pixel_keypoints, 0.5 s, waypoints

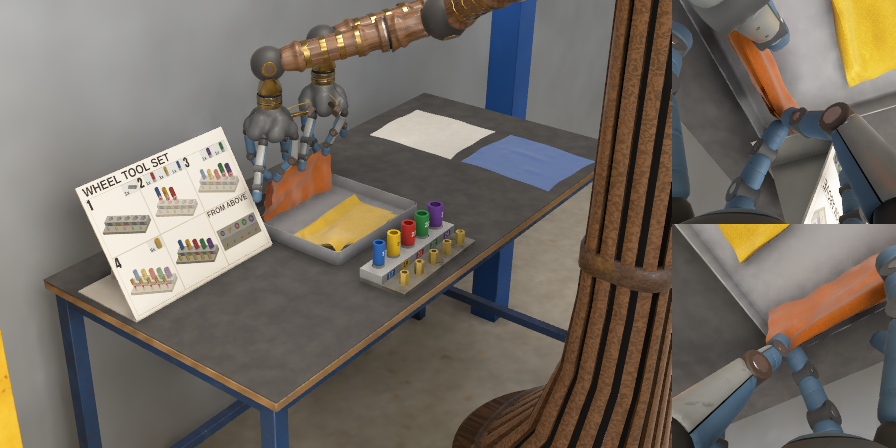R -32 -193 2563, 0 88 48, -89 -21 39, 0, tips 0 -4 181, 116 0 177, 0 14 182, -116 0 177. L -154 -118 2429, 0 88 48, 97 12 -22, 0, tips 0 10 177, 116 0 177, 0 -8 177, -116 0 177. Base. Camera 1166, 0 -88 -47

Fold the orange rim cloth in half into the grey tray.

R496337498500403498493401498t500530480i500500500m500457468r500500499 L443375497449444496441442497t500479486i500500500m500530476r500500500 B500500500
